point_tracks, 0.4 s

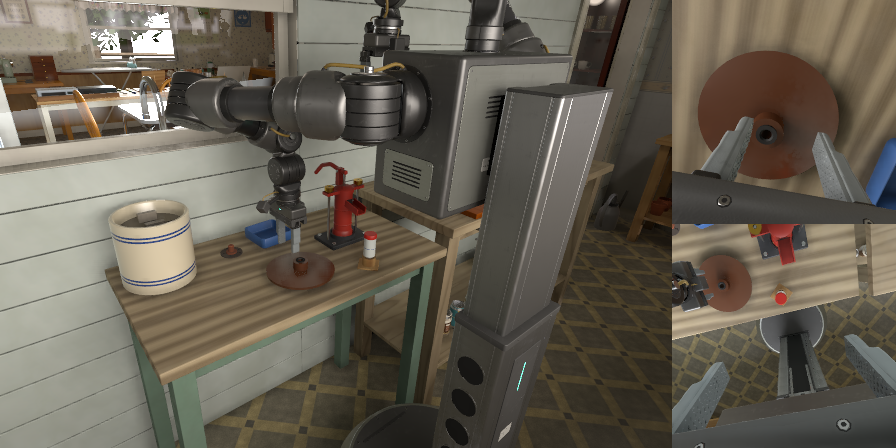R 116 -332 1001, -3 91 42, 79 -24 57, 110. L -129 52 1107, -3 91 42, -63 -34 70, 58. Base. Camera 617, 3 -91 -42
0: (386.4, 33.5, 0.950)
1: (362.5, 88.9, 0.964)
2: (400.9, 86.1, 1.038)
10: (286.3, 201.0, 1.057)
11: (279.7, 236.9, 1.135)
12: (295.4, 247.7, 1.080)
base: (0.000, 0.000, 0.000)

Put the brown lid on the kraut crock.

0: (386.5, 33.6, 0.950)
1: (362.6, 89.0, 0.964)
2: (401.1, 86.3, 1.038)
10: (298.3, 208.1, 1.071)
11: (291.1, 243.1, 1.148)
12: (307.1, 254.0, 1.094)
